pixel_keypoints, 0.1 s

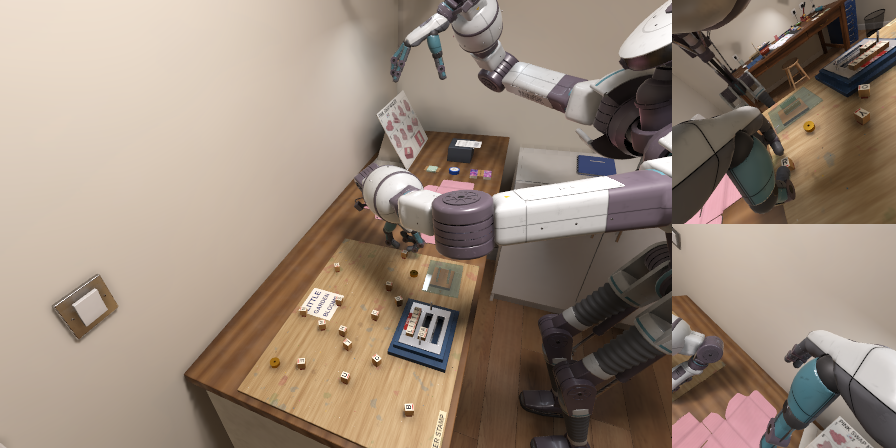R 260 -467 1137, 8 83 56, -98 -4 19, 119, tips 21 -14 152, 30 130 154, 6 130 155. L 219 81 1177, 8 83 56, -88 -20 42, 10, tips 24 -37 133, 26 -80 135, 9 -54 92. Base. Camera 1644, -8 -83 -56

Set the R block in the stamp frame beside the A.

R583213499 L568495501562538503573542499t500500500i500500500m500500500 B500500500
